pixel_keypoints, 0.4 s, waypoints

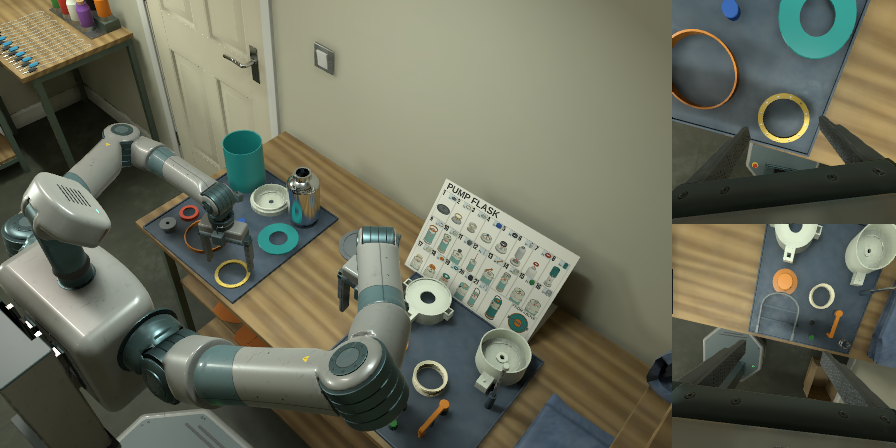R 73 215 1266, -2 68 73, 78 47 -42, 128. L -311 110 1695, -1 68 74, 96 23 -19, 118. Base. Camera 1393, 1 -68 -73

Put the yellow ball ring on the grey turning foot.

R535596500506618500560672500 L391532525
